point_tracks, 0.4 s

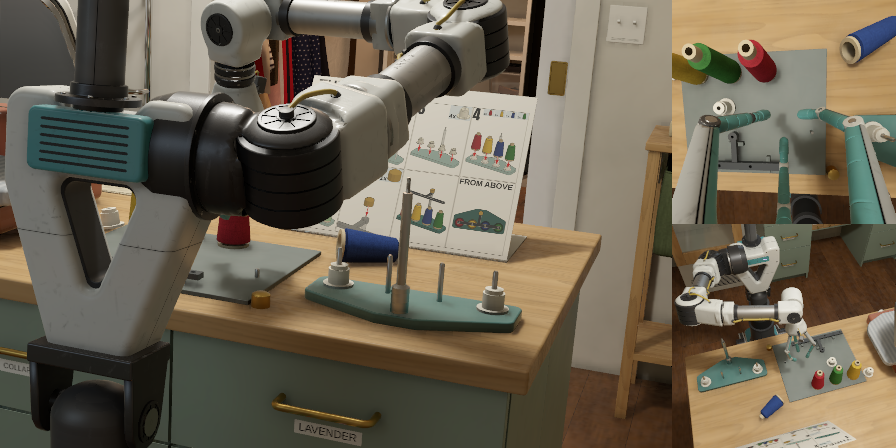R -157 -31 1725, -4 88 48, 61 40 -68, 47, tips 0 -30 199, 26 15 199, -26 15 199. Base. Camera 1414, 6 -97 -25
0: (233.9, 132.1, 1.668)
1: (222.1, 194.7, 1.748)
2: (246.1, 211.5, 1.702)
3: (0.000, -0.030, 0.199)
4: (0.026, 0.015, 0.199)
5: (-0.026, 0.015, 0.199)
base: (0.000, 0.000, 0.000)

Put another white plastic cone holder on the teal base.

0: (176.7, 128.4, 1.710)
1: (152.2, 185.8, 1.786)
2: (190.1, 199.2, 1.772)
3: (0.000, -0.030, 0.200)
4: (0.027, 0.015, 0.200)
